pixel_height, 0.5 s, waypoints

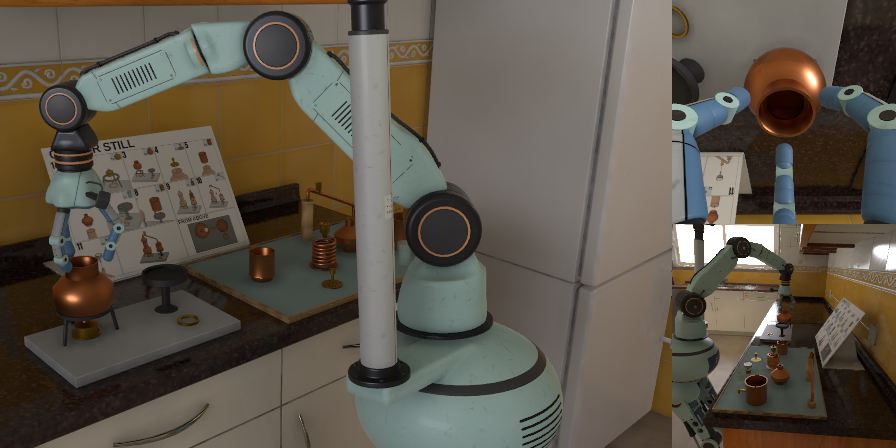R -413 466 1214, 1 100 -1, -97 0 -25, 67, tips 0 -42 147, 37 21 147, -35 21 146. Base. Camera 630, 1 31 95, 100 -3 0

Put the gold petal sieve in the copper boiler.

R085246177500500500484t500512500i489494500m510494500 B500500500
